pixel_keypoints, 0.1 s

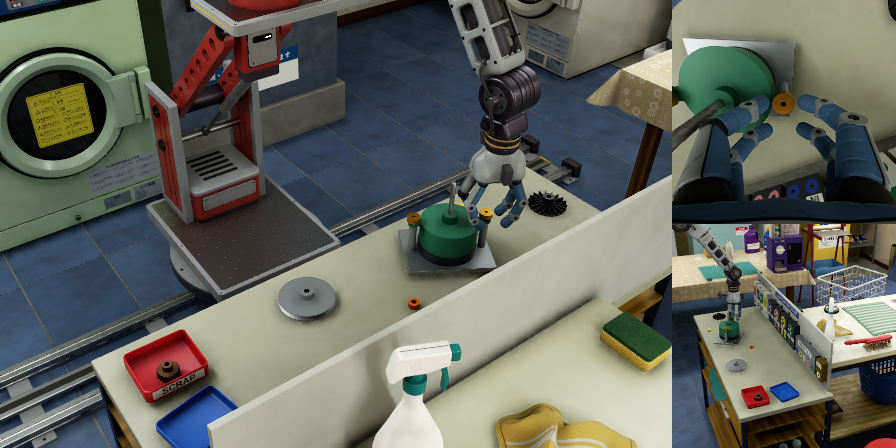R 282 -15 1348, 0 79 62, 99 -9 12, 31, tips 19 -23 147, 18 23 146, -18 23 147, -18 -22 146. Base. Camera 911, 0 -79 -61

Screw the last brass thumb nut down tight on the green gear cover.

R664403502646491496664478507i500500500m500500500r500500500
